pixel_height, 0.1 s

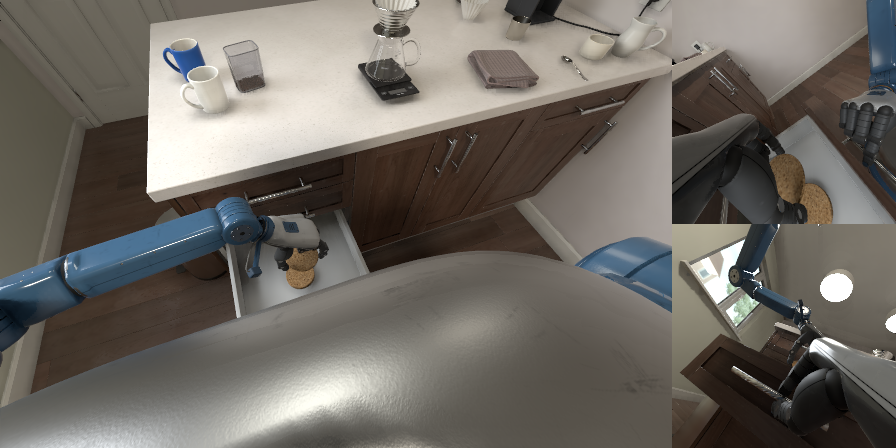R -47 882 206, -69 42 58, -32 -91 28, 0, tips 22 51 175, 24 69 177, 9 64 89, -14 61 80, -31 59 72. L -95 747 351, -1 100 -1, -94 -1 -35, 61, tips 21 -9 177, 21 -120 178, 9 -63 94, -14 -59 84, -31 -58 76. Camera 922, 0 84 54, 100 0 0

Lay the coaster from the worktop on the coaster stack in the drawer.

R320320041500500499500t499535485i505474488m500500500r500500499l501500500 L299266135501500500485t500495500i500505500m500500500r500500500l500500500
